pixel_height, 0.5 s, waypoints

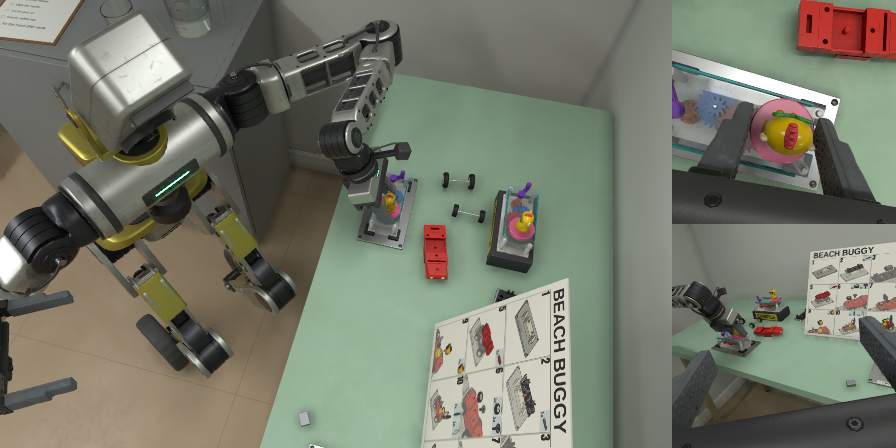R -351 650 226, 95 7 29, 30 -4 -95, 110. L 95 898 584, 46 88 -9, -19 0 -98, 47. Base. Camera 961, -1 85 52, 100 1 0

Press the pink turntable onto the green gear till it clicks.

R062339311 L388207061500500500490 B500500500
